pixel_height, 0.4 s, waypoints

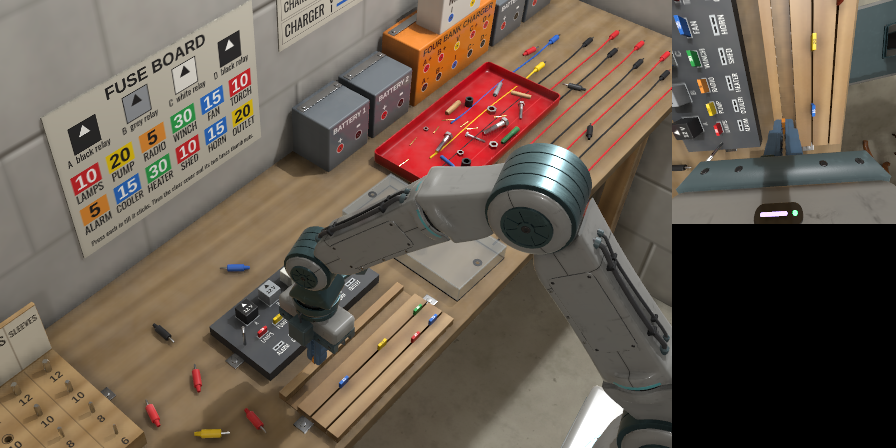R -18 1087 763, 0 100 0, 75 0 -66, 4. Base. Camera 1150, 1 72 69, 100 -1 0

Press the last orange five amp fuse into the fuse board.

R278334054500500501496 B500500500
